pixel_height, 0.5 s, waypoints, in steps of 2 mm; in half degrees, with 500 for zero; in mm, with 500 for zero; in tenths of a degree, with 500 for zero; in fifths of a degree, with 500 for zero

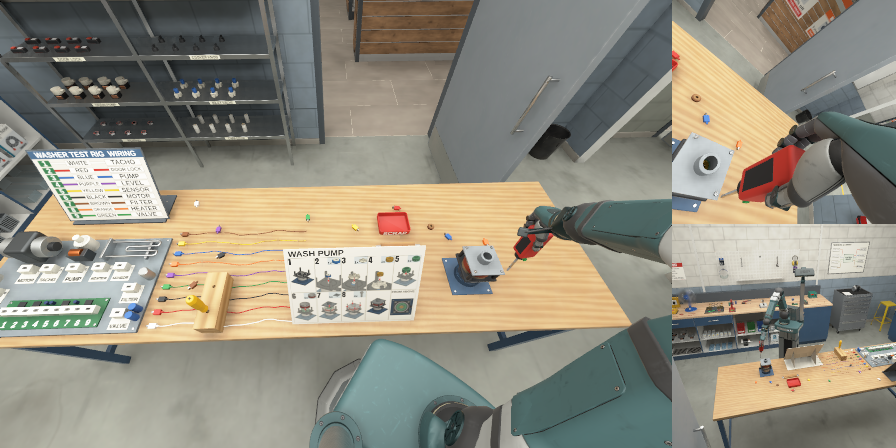R 524 576 345, 20 98 -8, 36 0 93, 37, tips 7 20 126, 26 67 124, 7 76 124. Base. Head 35 56. Camera 915, 0 83 56, 100 0 0

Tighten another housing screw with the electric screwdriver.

R536232180500500500485t503537490i496482493m499480493 E500500
